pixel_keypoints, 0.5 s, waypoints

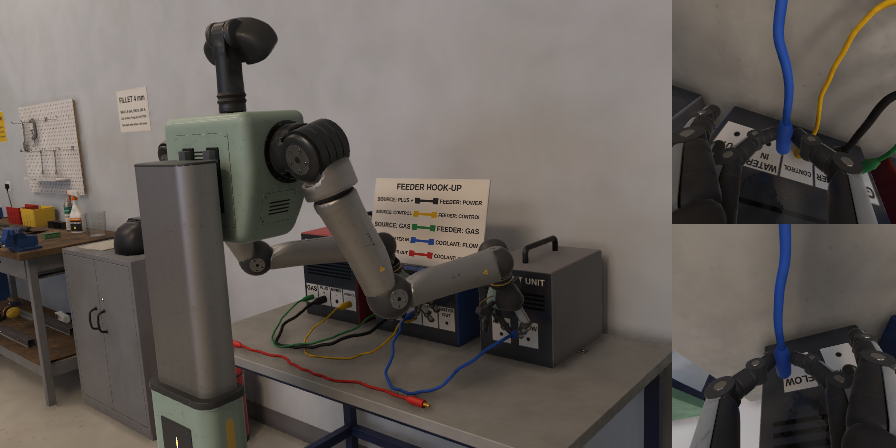R 457 274 1654, 32 86 39, -59 -15 80, 12, tips 0 -17 144, 23 79 145, 0 12 146, -23 77 145. L 213 263 1890, 35 87 36, -83 11 55, 12, tips 0 16 144, 23 -78 145, 0 -13 146, -23 -78 145. Base. Camera 680, -7 -99 -16

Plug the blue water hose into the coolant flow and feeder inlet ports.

R670624507680681514673678507t500525488i500500500m500463477r500500500 L562601508575653502581652504t500475488i500500500m500537477r500500500 B500500500
